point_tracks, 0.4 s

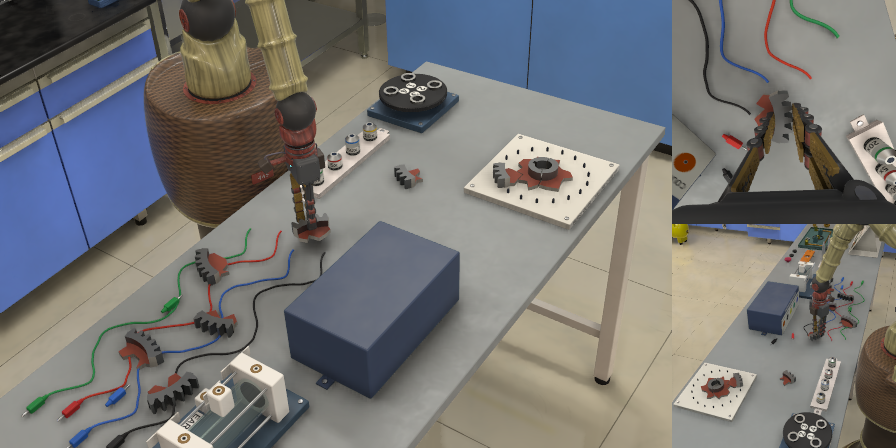R -62 -16 2030, 7 78 62, -37 -56 74, 27. Base. Camera 1304, -7 -78 -62
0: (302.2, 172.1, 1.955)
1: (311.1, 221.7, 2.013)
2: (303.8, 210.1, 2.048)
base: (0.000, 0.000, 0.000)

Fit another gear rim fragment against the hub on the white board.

0: (336.9, 146.3, 1.957)
1: (343.5, 196.2, 2.016)
2: (337.9, 186.0, 2.047)
